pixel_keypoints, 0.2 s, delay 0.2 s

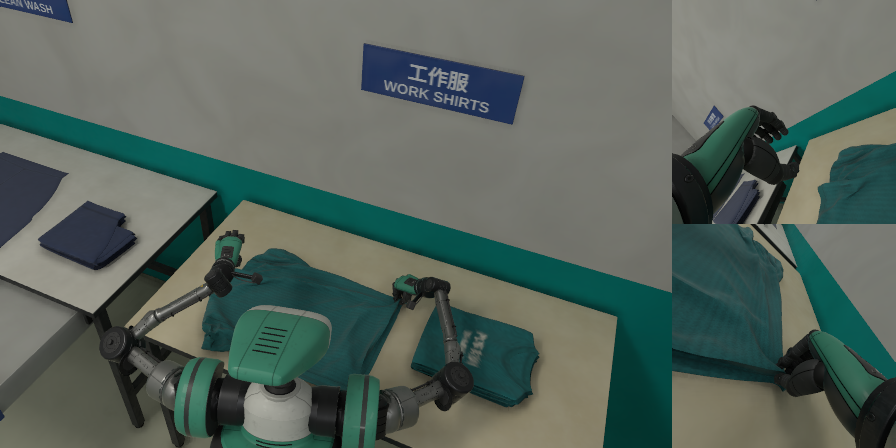R 219 263 2025, -9 63 78, -70 -60 40, 0, tips 14 37 125, 22 52 126, 2 50 127, -13 48 122, -28 49 109. L -296 83 1799, 1 13 99, -6 99 -13, 47, tips 15 -16 125, 21 -78 125, 4 -77 125, -13 -79 121, -27 -80 109. Base. Camera 2336, 2 -76 -65

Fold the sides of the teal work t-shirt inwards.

R567582502563613502559607502t507543475i497475487m504485492r500499500l500501500 L396541491402559492403532491t500500500m500499500l500501500 B509527474
